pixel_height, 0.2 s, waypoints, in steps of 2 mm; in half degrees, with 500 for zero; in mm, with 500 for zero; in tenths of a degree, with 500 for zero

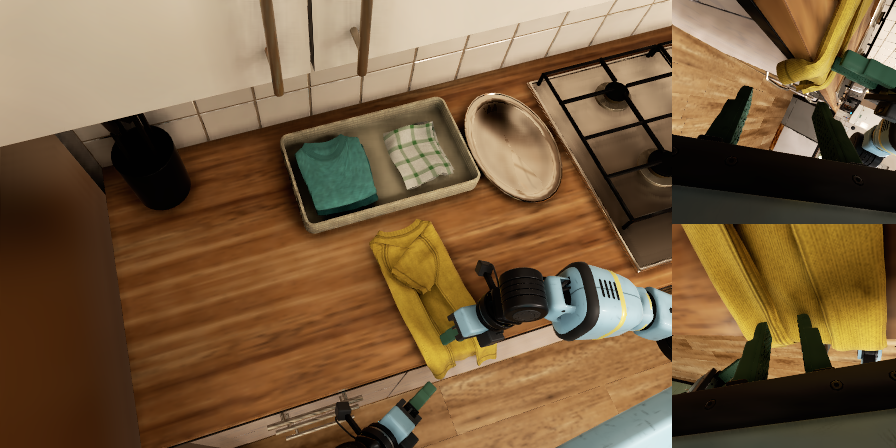R 234 1005 228, -35 93 -11, 89 37 27, 28. L 163 1027 116, 63 49 60, 35 -87 33, 61. Base. Camera 1944, 0 91 42, 100 -1 0

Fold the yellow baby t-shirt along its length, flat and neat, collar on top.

R456333474502500492500 L419397459500500500500
